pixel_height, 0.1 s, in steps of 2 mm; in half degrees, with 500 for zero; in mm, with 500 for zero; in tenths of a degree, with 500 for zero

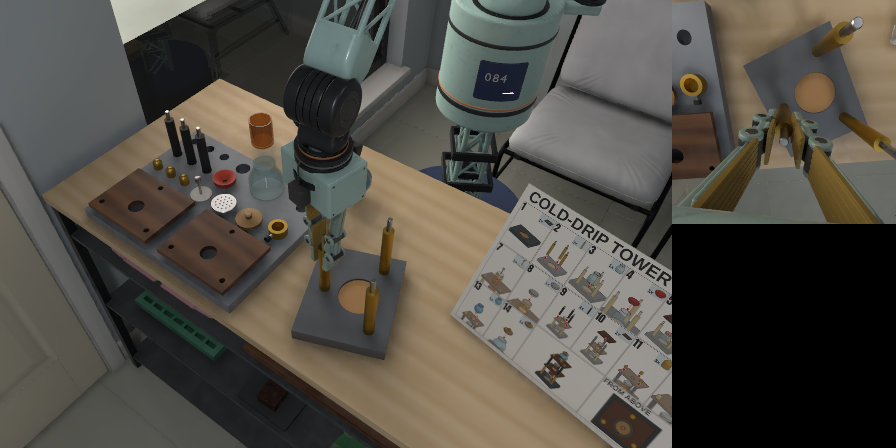R -13 814 666, 0 100 0, 66 0 -75, 20. Base. Camera 1774, 1 74 67, 100 -1 0

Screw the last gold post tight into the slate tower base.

R323252480500542500480 B500500500
